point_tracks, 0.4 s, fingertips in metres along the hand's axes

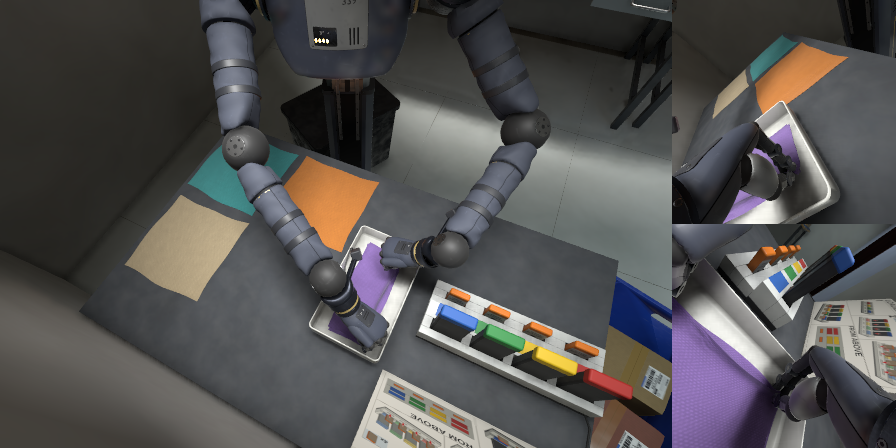R 73 266 838, -5 67 74, 89 37 -27, 0, tips 16 35 125, 24 49 125, 7 48 126, -10 43 56, -22 42 51. L 154 95 924, 6 48 88, 89 38 -27, 0, tips 13 -33 124, 22 -43 123, 7 -45 124, -10 -43 56, -22 -42 50. Base. Camera 891, -6 -48 -88
0: (373.3, 312.2, 0.749)
1: (362.5, 335.1, 0.841)
2: (370.3, 339.0, 0.836)
3 thumb: (0.016, 0.035, 0.125)
4 index: (0.024, 0.049, 0.125)
5 middle: (0.007, 0.048, 0.126)
6 ring: (-0.010, 0.043, 0.056)
7 little: (-0.022, 0.042, 0.051)
10: (399.4, 239.3, 0.819)
11: (398.5, 261.3, 0.921)
12: (391.3, 258.2, 0.926)
13 thumb: (0.013, -0.033, 0.124)
14 index: (0.022, -0.043, 0.123)
15 middle: (0.007, -0.045, 0.124)
16 ring: (-0.010, -0.043, 0.056)
17 little: (-0.022, -0.042, 0.050)
base: (0.000, 0.000, 0.000)

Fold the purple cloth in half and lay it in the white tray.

0: (373.3, 312.4, 0.749)
1: (361.2, 334.6, 0.842)
2: (371.7, 339.8, 0.835)
3 thumb: (0.015, 0.033, 0.124)
4 index: (0.024, 0.061, 0.126)
5 middle: (0.007, 0.061, 0.126)
6 ring: (-0.010, 0.041, 0.062)
7 little: (-0.021, 0.040, 0.056)
10: (399.4, 239.6, 0.820)
11: (399.0, 261.7, 0.922)
12: (391.0, 258.3, 0.928)
13 thumb: (0.015, -0.034, 0.123)
14 index: (0.024, -0.059, 0.125)
15 middle: (0.007, -0.059, 0.125)
16 ring: (-0.010, -0.041, 0.062)
17 little: (-0.021, -0.040, 0.056)
